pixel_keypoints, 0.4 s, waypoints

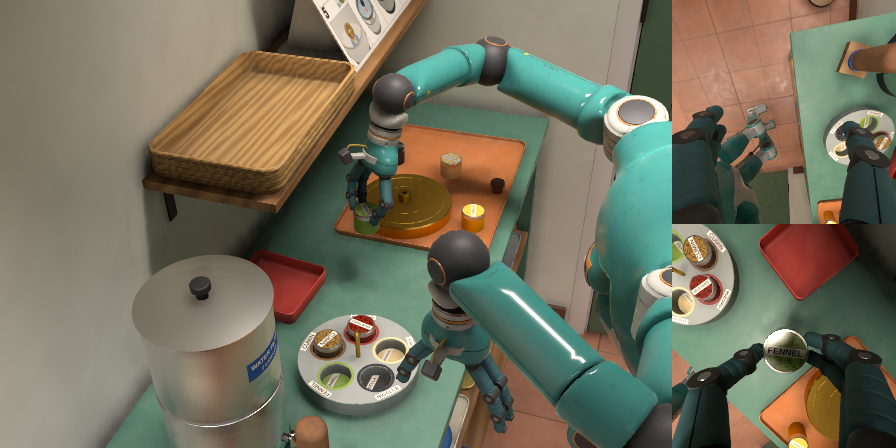R 58 -26 1548, -18 85 49, -47 -51 72, 41, tips 0 -29 145, 12 29 146, -12 30 146. L 156 229 1103, 6 79 61, -84 -30 46, 126, tips 0 75 145, 12 -74 147, -12 -74 147. Camera 1087, -6 -79 -61

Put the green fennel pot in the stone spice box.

R513448428516548431494535419t500515496i500488497m500487497 L617657500567722500665785500
